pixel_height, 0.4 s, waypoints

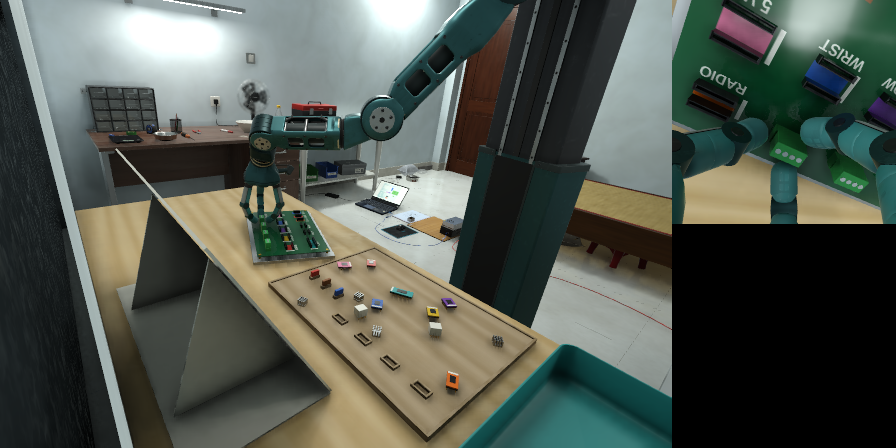R -178 362 866, -2 100 -3, 27 -3 -96, 26, tips 0 -21 152, 19 11 152, -19 11 152. Base. Camera 400, 3 39 92, 100 -7 0

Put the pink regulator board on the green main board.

R261210056500500500509t500494501i504502501m496502501 B500500500
